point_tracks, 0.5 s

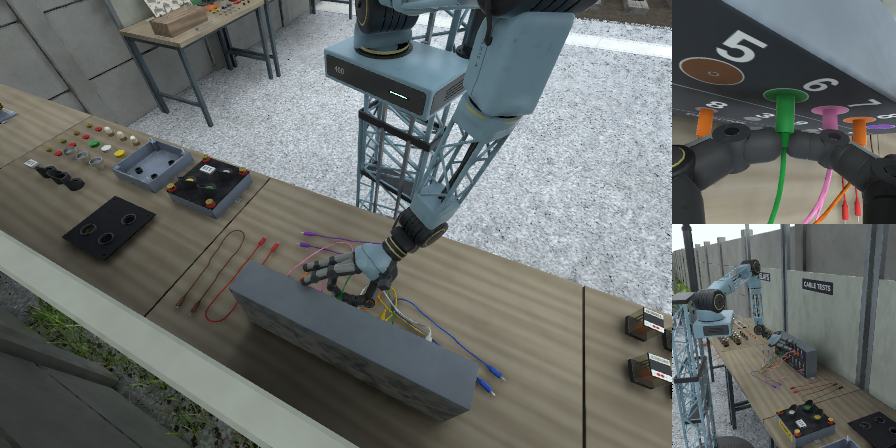R 5 184 760, -70 66 27, -72 -65 -26, 0, tips 0 -13 156, 30 99 174, 0 10 158, -30 102 174. Camera 855, -3 -62 -78
0: (371.7, 266.2, 0.728)
1: (339.7, 298.3, 0.763)
2: (334.0, 293.7, 0.758)
3: (0.000, -0.013, 0.156)
4: (0.030, 0.099, 0.174)
5: (0.000, 0.010, 0.158)
6: (-0.030, 0.102, 0.174)

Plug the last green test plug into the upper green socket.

0: (371.5, 266.7, 0.724)
1: (339.5, 299.0, 0.759)
2: (333.7, 294.4, 0.754)
3: (0.000, -0.014, 0.156)
4: (0.030, 0.117, 0.163)
5: (0.000, 0.010, 0.157)
6: (-0.030, 0.122, 0.159)
